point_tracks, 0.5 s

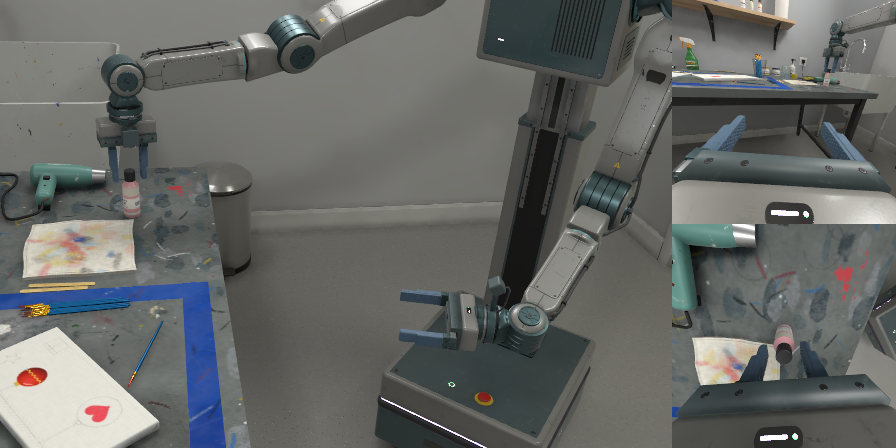R -427 -104 1520, -7 87 48, 90 -15 40, 46. L 125 161 1302, -99 -11 5, 9 -48 87, 110. Camera 1525, 7 -87 -48
0: (124.7, 117.9, 1.462)
1: (112.2, 174.5, 1.507)
2: (144.5, 170.7, 1.533)
10: (473.4, 321.5, 1.296)
11: (405.9, 293.3, 1.359)
12: (405.3, 336.2, 1.245)

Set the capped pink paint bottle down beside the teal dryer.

0: (122.7, 87.9, 1.432)
1: (93.6, 148.3, 1.464)
2: (158.8, 141.5, 1.516)
10: (473.4, 321.5, 1.297)
11: (405.9, 293.2, 1.359)
12: (405.3, 336.3, 1.245)
